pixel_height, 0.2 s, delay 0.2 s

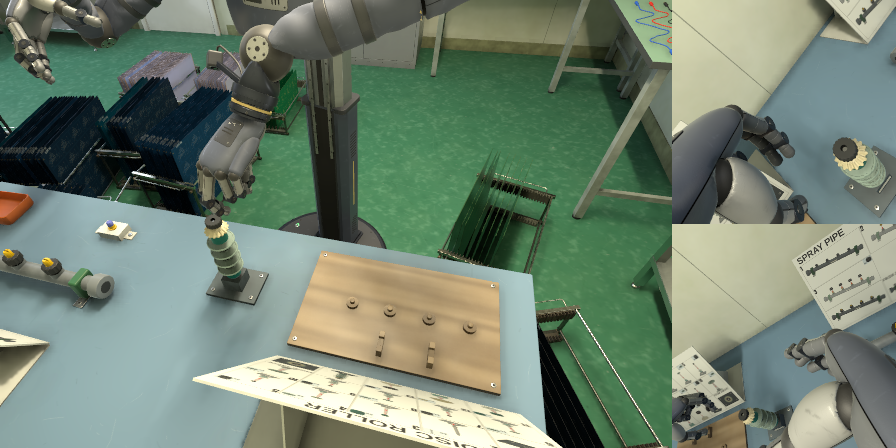R -449 241 649, 78 44 -45, -60 33 -73, 96, tips 15 -12 123, 21 106 124, 4 106 125, -13 107 122, -28 104 102. L -182 419 464, -1 100 0, 62 0 78, 37, tips 15 -21 124, 23 -73 125, 6 -73 125, -10 -40 66, -21 -39 60. Base. Camera 676, -3 73 69, 100 4 0

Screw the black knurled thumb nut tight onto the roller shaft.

R066043435500500500500t500500500 L255193270500501499499t500500500i500500500m500499500r500500500l500500500 B500500500
